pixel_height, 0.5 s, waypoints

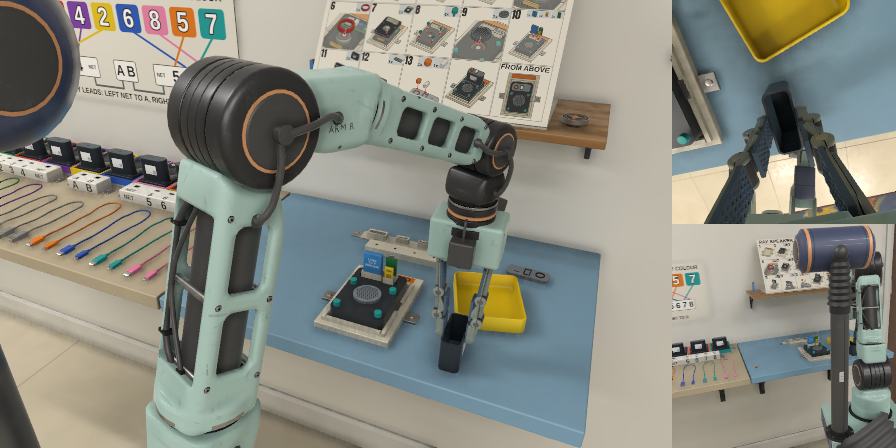R 174 515 638, -1 100 0, 92 1 -40, 30. Base. Camera 578, 0 48 88, 100 1 0

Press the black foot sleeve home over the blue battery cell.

R448270142501560501485 B500500500
